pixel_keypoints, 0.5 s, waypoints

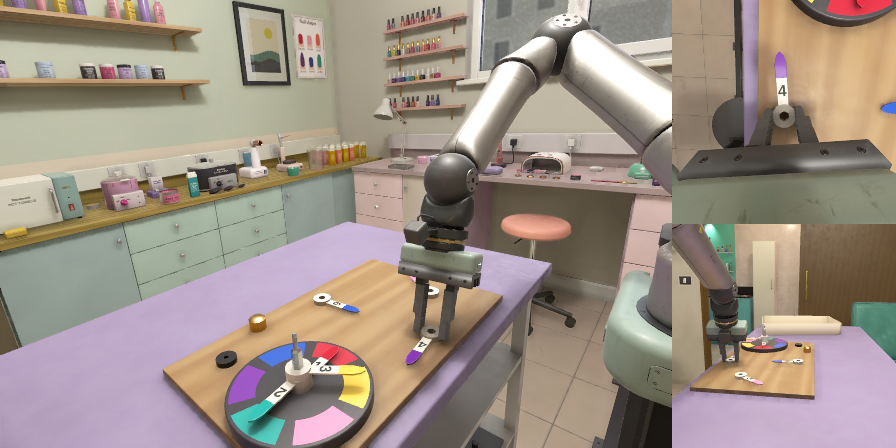R 144 156 555, -11 99 5, -81 -12 57, 28. Camera 351, -6 -95 -30

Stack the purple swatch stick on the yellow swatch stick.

R598509471599635476575623470
